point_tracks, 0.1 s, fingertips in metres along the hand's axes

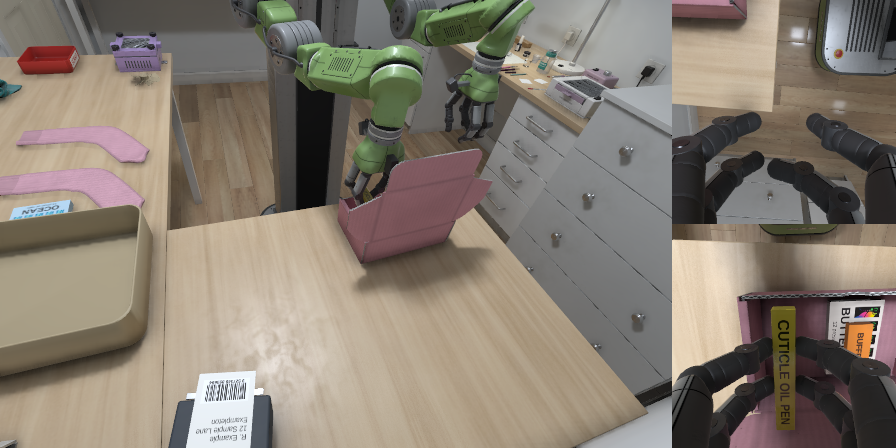R 71 -51 703, -9 69 72, 93 -20 31, 13, tips 18 -14 146, 18 15 146, -18 15 147, -18 -14 147. L 308 -228 827, -8 70 71, -37 -69 63, 35, tips 18 25 147, 18 -26 146, -18 -25 146, -18 -5 136. Base. Camera 566, 8 -70 -71
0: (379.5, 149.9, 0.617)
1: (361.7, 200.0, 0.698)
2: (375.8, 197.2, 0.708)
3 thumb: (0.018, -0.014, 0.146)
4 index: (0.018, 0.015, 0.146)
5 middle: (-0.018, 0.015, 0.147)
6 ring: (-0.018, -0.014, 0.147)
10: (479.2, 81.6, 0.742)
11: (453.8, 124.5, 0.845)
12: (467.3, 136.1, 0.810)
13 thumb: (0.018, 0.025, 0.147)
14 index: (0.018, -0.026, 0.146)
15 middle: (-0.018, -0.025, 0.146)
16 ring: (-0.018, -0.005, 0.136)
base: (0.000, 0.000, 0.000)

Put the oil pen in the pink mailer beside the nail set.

0: (392.4, 150.4, 0.623)
1: (376.5, 199.6, 0.706)
2: (385.0, 197.8, 0.712)
3 thumb: (0.018, -0.005, 0.143)
4 index: (0.018, 0.001, 0.141)
5 middle: (-0.018, 0.002, 0.142)
6 ring: (-0.018, -0.001, 0.142)
10: (479.1, 81.4, 0.742)
11: (453.7, 124.4, 0.845)
12: (467.3, 136.0, 0.810)
14 index: (0.018, -0.027, 0.146)
15 middle: (-0.018, -0.024, 0.146)
